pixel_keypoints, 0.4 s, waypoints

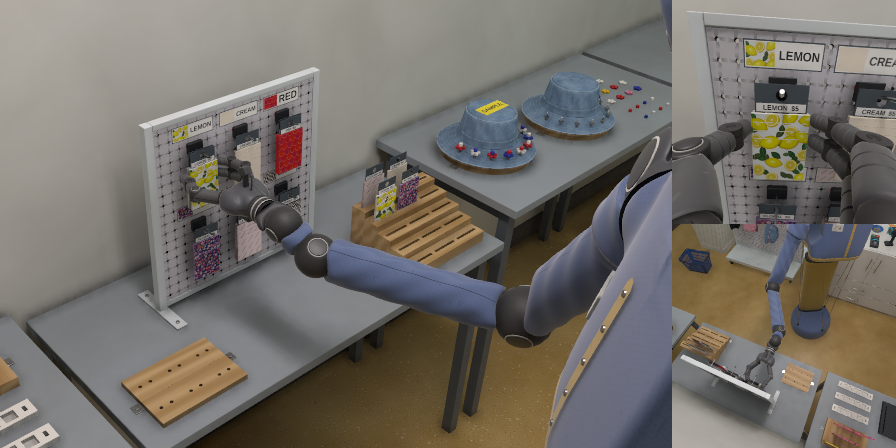R -285 -112 1858, -68 -43 59, 73 -35 59, 73, tips 0 -53 177, 15 42 178, -15 42 178. Base. Camera 2076, 5 -83 -56

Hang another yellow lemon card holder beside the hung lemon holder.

R405457500353435499391413502t500495500i500506500m500506500 B500500500
